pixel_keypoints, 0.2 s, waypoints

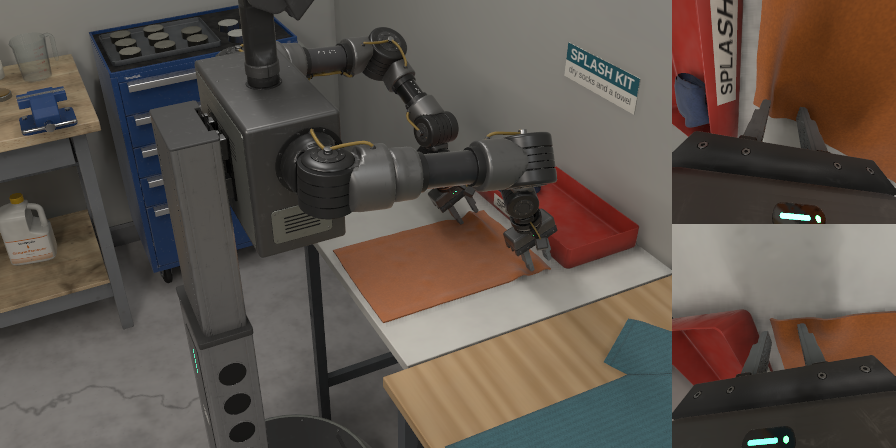R 476 85 1851, 36 69 63, -84 53 -10, 38. L 336 -27 2026, 47 61 63, -79 62 -1, 38. Base. Camera 1990, -5 -83 -56

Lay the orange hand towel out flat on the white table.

R689499500 L611438500618494500638472500 B500500500
